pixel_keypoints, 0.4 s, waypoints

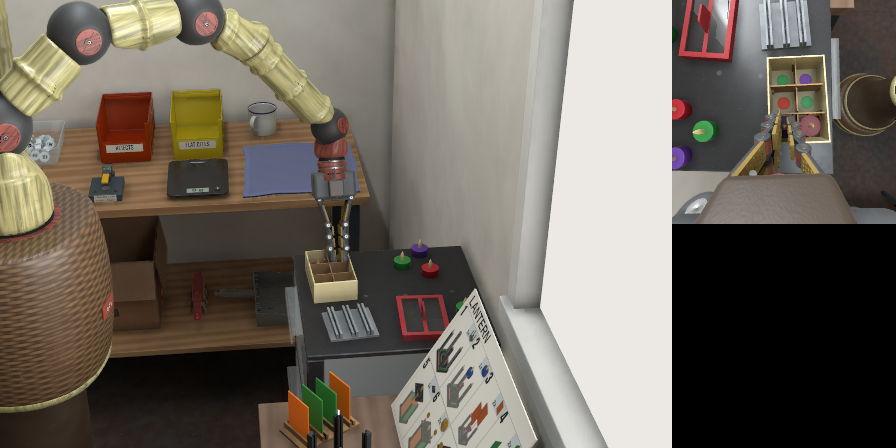R 4 63 2339, 6 99 12, -99 8 -14, 9. Camera 1255, 0 -87 -49

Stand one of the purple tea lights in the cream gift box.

R497462501508541501492544500
